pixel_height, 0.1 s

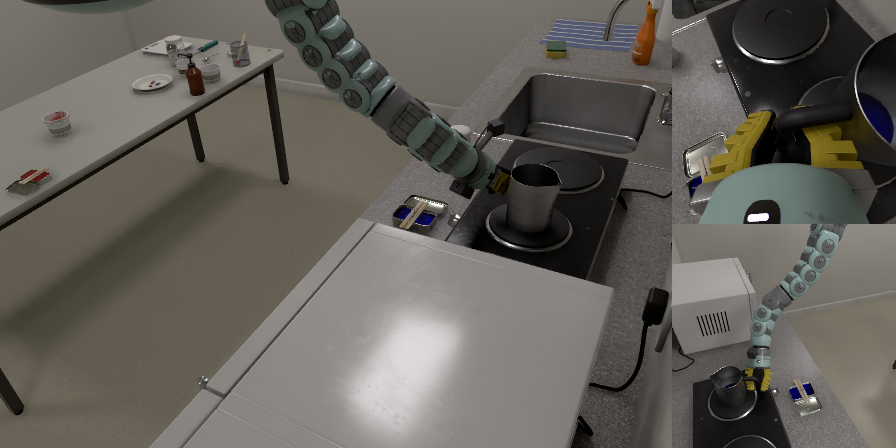R 267 624 974, 59 67 45, 63 -4 -78, 10. Camera 762, -4 58 81, 100 8 0

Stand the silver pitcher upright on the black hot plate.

R493181137500500500523
